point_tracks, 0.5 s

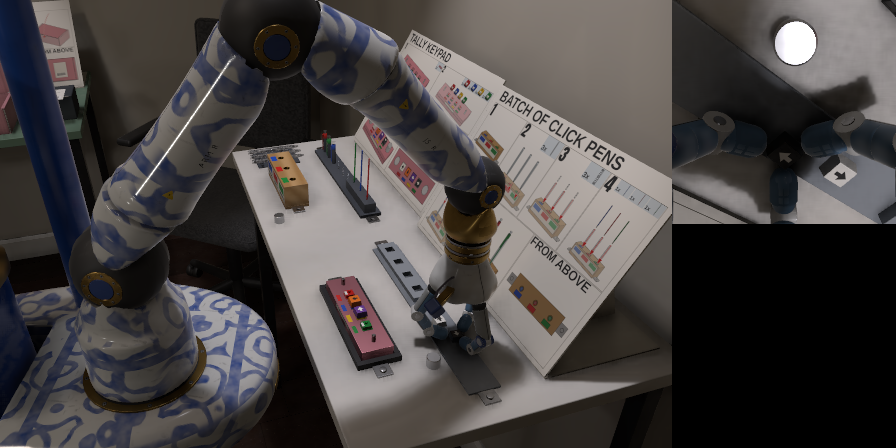R 176 167 863, 1 86 51, -42 -46 78, 25, tips 0 -20 132, 18 10 132, -18 10 133. Camera 596, -2 -86 -52
0: (463.3, 269.9, 0.801)
1: (464.4, 346.3, 0.845)
2: (446.6, 327.7, 0.880)
3: (0.000, -0.020, 0.132)
4: (0.018, 0.010, 0.132)
5: (-0.018, 0.010, 0.133)

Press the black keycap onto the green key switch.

0: (463.4, 269.9, 0.801)
1: (459.6, 341.3, 0.854)
2: (451.1, 332.3, 0.871)
3: (0.000, -0.016, 0.132)
4: (0.013, 0.007, 0.131)
5: (-0.012, 0.007, 0.131)
